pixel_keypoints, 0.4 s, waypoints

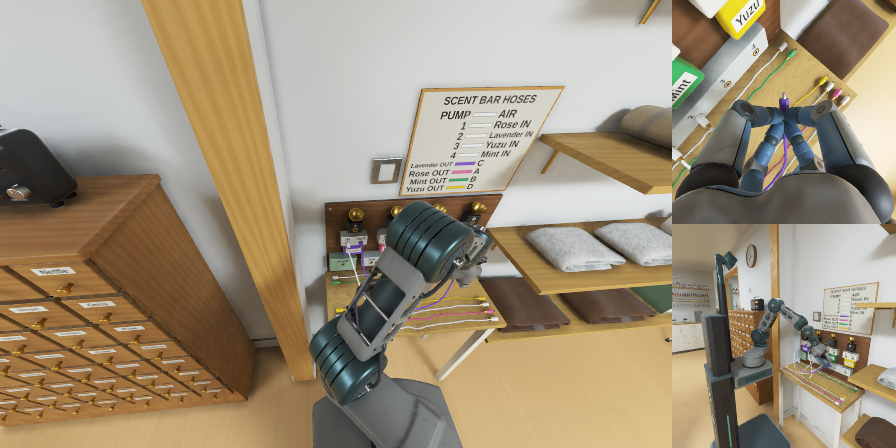R 414 170 781, 34 42 84, 9 88 -47, 6, tips 0 -15 156, 15 0 156, 0 10 158, -11 0 158. Base. Camera 811, 0 -75 -66

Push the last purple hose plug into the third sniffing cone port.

R633539371616546403619552411t500528481i460500467m500455459r544500460 B500500500
